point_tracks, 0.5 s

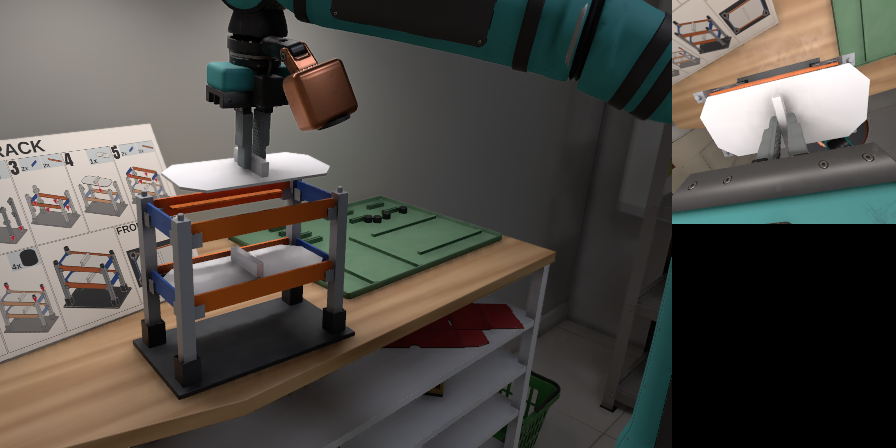R -112 -88 771, -9 91 39, 79 -17 59, 11. Camera 446, 4 -94 -33
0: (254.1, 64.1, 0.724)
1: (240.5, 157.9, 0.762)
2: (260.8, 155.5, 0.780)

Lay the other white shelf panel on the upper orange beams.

0: (248.0, 74.2, 0.720)
1: (237.8, 167.6, 0.761)
2: (251.2, 165.9, 0.773)
